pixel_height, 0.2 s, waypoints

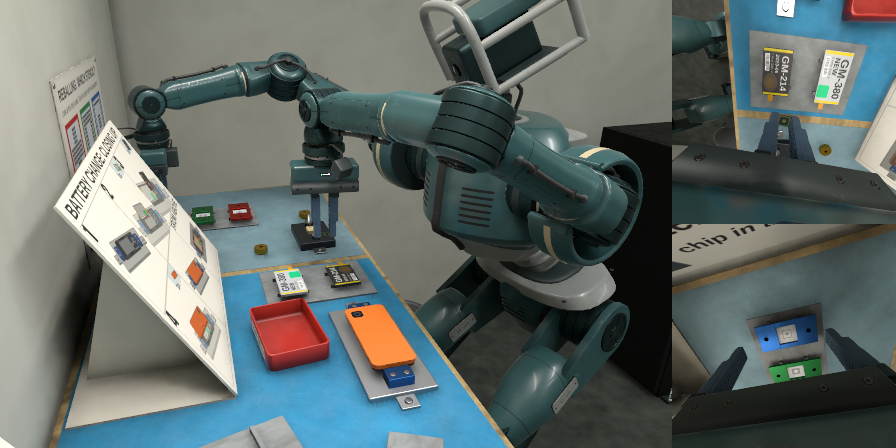R -373 388 1054, 1 100 0, -25 0 97, 110. L -24 364 845, -1 100 -1, -99 -1 -14, 15. Base. Camera 442, 0 39 92, 100 1 0

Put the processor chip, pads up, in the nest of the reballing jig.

R161201054 L318217078501496501497 B500500500
